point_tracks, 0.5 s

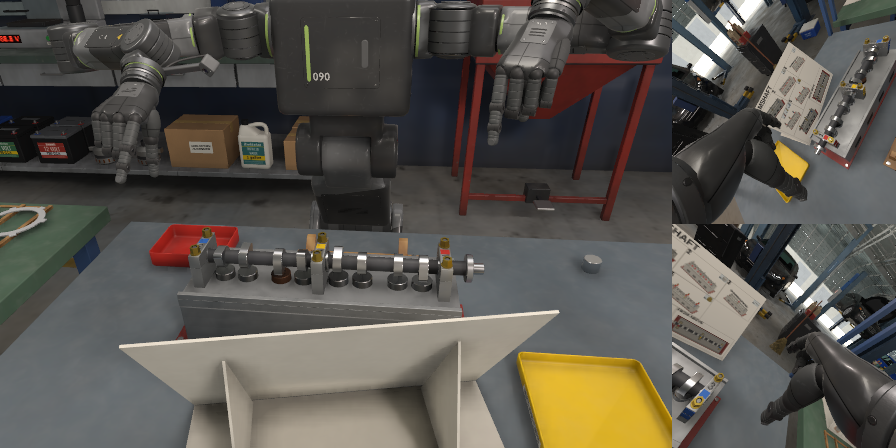R -296 -77 726, -3 98 17, -2 17 -98, 72, tips 15 -12 123, 15 105 124, 6 44 74, -10 40 66, -21 39 60. L 241 -138 672, 2 86 50, 60 -41 68, 72, tips 15 12 123, 15 -105 124, 6 -44 75, -10 -40 66, -21 -39 60. Base. Camera 582, -2 -86 -50
0: (133.9, 88.9, 0.705)
1: (149.7, 169.5, 0.771)
2: (123.6, 173.7, 0.680)
3: (0.015, -0.012, 0.123)
4: (0.015, 0.105, 0.124)
5: (0.006, 0.044, 0.074)
6: (-0.010, 0.040, 0.066)
7: (-0.021, 0.039, 0.060)
10: (523.4, 32.1, 0.612)
11: (519.6, 115.2, 0.704)
12: (496.0, 133.2, 0.641)
13: (0.015, 0.012, 0.123)
14: (0.015, -0.105, 0.124)
15: (0.006, -0.044, 0.075)
16: (-0.010, -0.040, 0.066)
17: (-0.021, -0.039, 0.060)
base: (0.000, 0.000, 0.000)

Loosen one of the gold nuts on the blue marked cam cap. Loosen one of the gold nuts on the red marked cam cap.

0: (129.8, 95.9, 0.716)
1: (152.4, 171.3, 0.792)
2: (121.9, 181.4, 0.704)
4: (0.016, 0.106, 0.124)
5: (0.006, 0.044, 0.075)
10: (523.4, 32.0, 0.612)
11: (519.5, 115.1, 0.704)
12: (495.9, 133.1, 0.641)
14: (0.015, -0.106, 0.124)
15: (0.006, -0.044, 0.074)
